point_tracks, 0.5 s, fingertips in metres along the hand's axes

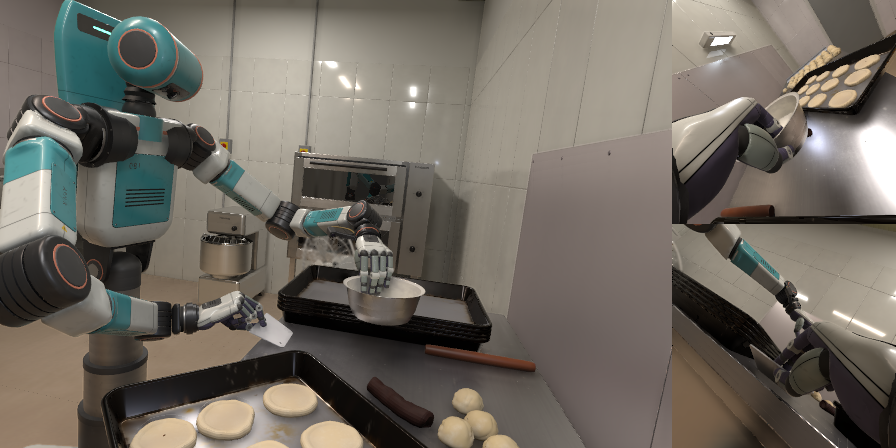R -176 227 928, 71 59 37, 61 -79 9, 0, tips 16 43 121, 23 59 122, 7 55 123, -8 28 65, -17 31 57. L 65 144 901, -4 97 -26, -14 25 96, 0, tips 15 -42 121, 21 -57 122, 3 -51 121, -12 -52 119, -27 -65 107. Camera 399, 9 -99 -14
0: (213.7, 295.0, 0.883)
1: (254.5, 326.6, 0.927)
2: (260.0, 319.4, 0.929)
3 thumb: (0.016, 0.043, 0.121)
4 index: (0.023, 0.059, 0.122)
5 middle: (0.007, 0.055, 0.123)
6 ring: (-0.008, 0.028, 0.065)
7 little: (-0.017, 0.031, 0.057)
10: (365.9, 235.4, 0.932)
11: (363.7, 288.9, 0.910)
12: (365.7, 288.1, 0.891)
13 thumb: (0.015, -0.042, 0.121)
14 index: (0.021, -0.057, 0.122)
15 middle: (0.003, -0.051, 0.121)
16 ring: (-0.012, -0.052, 0.119)
17 little: (-0.027, -0.065, 0.107)

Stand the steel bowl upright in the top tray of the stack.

0: (223.4, 256.7, 0.861)
1: (260.4, 292.7, 0.913)
2: (266.4, 285.9, 0.916)
3 thumb: (0.016, 0.056, 0.115)
4 index: (0.022, 0.053, 0.120)
5 middle: (0.005, 0.045, 0.118)
6 ring: (-0.008, 0.029, 0.062)
7 little: (-0.016, 0.031, 0.058)
10: (365.7, 235.3, 0.932)
11: (363.7, 288.8, 0.910)
12: (365.6, 287.8, 0.891)
13 thumb: (0.011, -0.065, 0.109)
14 index: (0.020, -0.045, 0.118)
15 middle: (0.005, -0.044, 0.117)
16 ring: (-0.011, -0.047, 0.117)
